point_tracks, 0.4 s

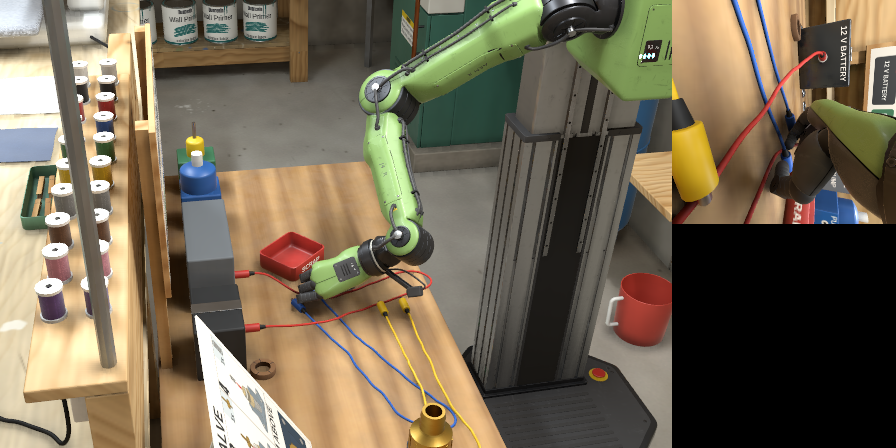R -40 126 1570, -44 27 86, -82 26 -50, 9, tips 18 30 106, 18 64 108, 7 44 75, -10 40 66. Base. Camera 949, 2 -84 -53
0: (342.2, 277.8, 1.467)
1: (319.6, 289.4, 1.577)
2: (306.5, 294.2, 1.562)
3: (0.018, 0.030, 0.106)
4: (0.018, 0.064, 0.108)
5: (0.007, 0.044, 0.075)
6: (-0.010, 0.040, 0.066)
base: (0.000, 0.000, 0.000)

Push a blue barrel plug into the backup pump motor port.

0: (341.5, 277.4, 1.470)
1: (318.8, 289.1, 1.580)
2: (305.7, 293.8, 1.566)
4: (0.017, 0.064, 0.108)
6: (-0.010, 0.040, 0.067)
